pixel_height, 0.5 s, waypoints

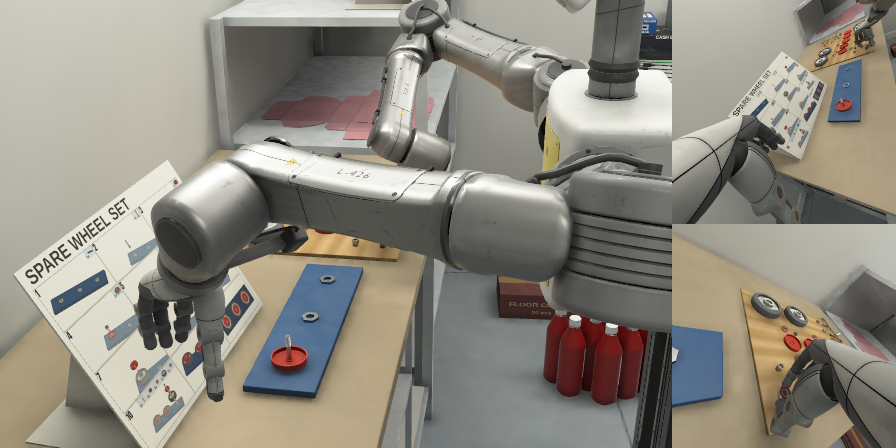R 61 675 1423, -1 100 1, -60 -2 80, 7, tips 17 34 122, 18 67 123, 7 48 69, -11 46 61. L -166 476 728, 0 100 0, 55 0 -83, 104, tips 9 10 133, 25 -112 135, 6 -113 135, -11 -113 131. Base. Camera 708, -1 41 91, 100 4 0

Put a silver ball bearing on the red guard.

R340288033500460500493t500504499i501495498m500500500r500500500 L195358231 B500500500
